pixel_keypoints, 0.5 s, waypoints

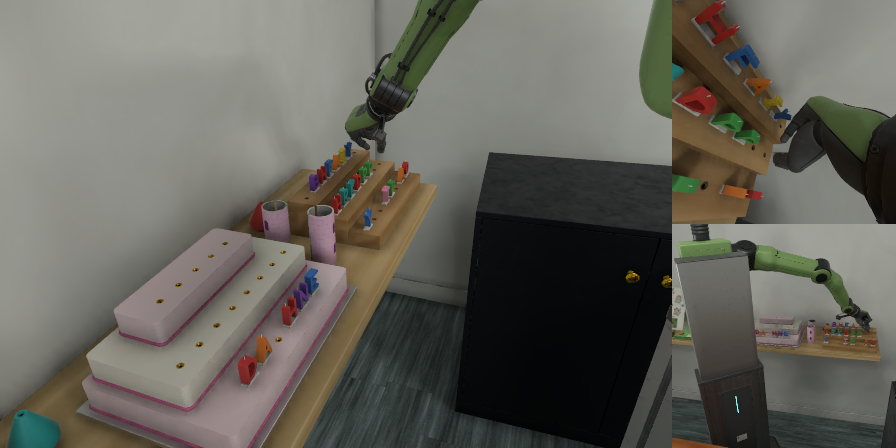R 83 -172 1086, 36 45 81, -81 -27 51, 10, tips 15 29 124, 15 65 125, 6 44 74, -10 40 66. Base. Camera 478, -4 -88 -48

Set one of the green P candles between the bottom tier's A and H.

R521307488536386465520385462t500500500i499499500m500500500r500500499 B500500500
